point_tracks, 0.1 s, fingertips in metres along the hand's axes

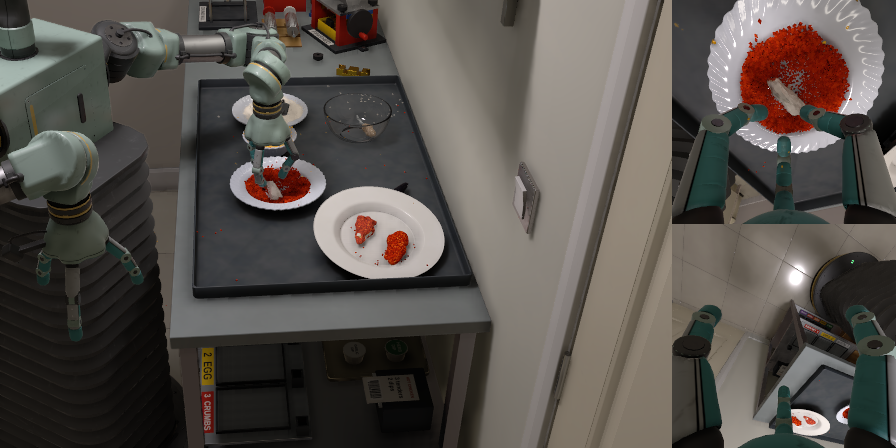R -377 106 1331, -3 81 59, -6 -59 81, 142, tips 0 -82 147, 71 41 147, -71 41 147. L -147 -109 1914, -3 81 59, 98 -7 16, 42, tips 0 29 146, 25 -15 147, -25 -14 146. Base. Camera 1108, 3 -81 -59
0: (73.3, 229.2, 1.261)
1: (74.7, 330.3, 1.266)
2: (93.3, 259.7, 1.397)
3 thumb: (0.000, -0.082, 0.147)
4 index: (0.071, 0.041, 0.147)
5 middle: (-0.071, 0.041, 0.147)
10: (266.5, 124.3, 1.844)
11: (281.5, 171.8, 1.919)
12: (252.8, 173.7, 1.909)
13 thumb: (0.000, 0.029, 0.146)
14 index: (0.025, -0.015, 0.147)
15 middle: (-0.025, -0.014, 0.146)
base: (0.000, 0.000, 0.000)

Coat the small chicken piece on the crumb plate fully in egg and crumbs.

0: (73.2, 229.3, 1.260)
1: (74.7, 330.4, 1.266)
2: (93.3, 259.7, 1.396)
3 thumb: (0.000, -0.083, 0.147)
10: (266.4, 122.7, 1.836)
11: (281.5, 170.4, 1.912)
12: (252.5, 172.3, 1.902)
15 middle: (-0.025, -0.015, 0.147)
